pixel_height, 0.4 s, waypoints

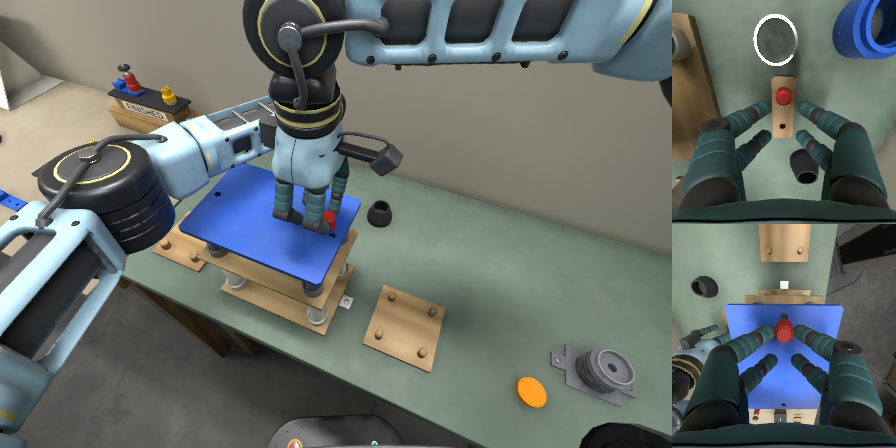R -26 304 246, -1 100 0, -38 0 -92, 18, tips 19 -17 131, 19 17 131, -19 16 131, -19 -16 131. L -28 495 438, 0 100 0, 38 0 92, 28, tips 19 22 131, 19 -22 131, -19 -22 131, -19 22 131. Base. Camera 555, 0 80 60, 100 0 0

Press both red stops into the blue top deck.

R317216241500500500496t500502499i500498499m500500500r500500500 L321205031500500500490t500495500i500505500m500504500r500495500 B500500500
